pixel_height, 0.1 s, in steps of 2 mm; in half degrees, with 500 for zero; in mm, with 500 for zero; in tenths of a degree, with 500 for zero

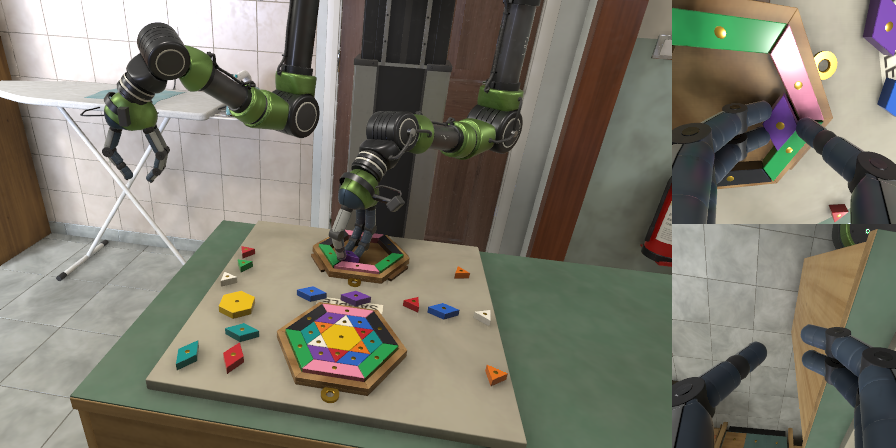R -364 328 833, 0 100 0, 100 0 8, 27, tips 0 -23 145, 12 22 147, -12 22 147. L 45 425 735, -12 98 -15, -61 -20 -77, 19, tips 0 18 145, 12 -18 147, -12 -18 146. Base. Camera 1307, 2 45 89, 100 -5 0

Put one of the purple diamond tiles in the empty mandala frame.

R139171489t500501500i500500500m500501500 L347250440500500500485t500497499i500504499m500502499 B500500500
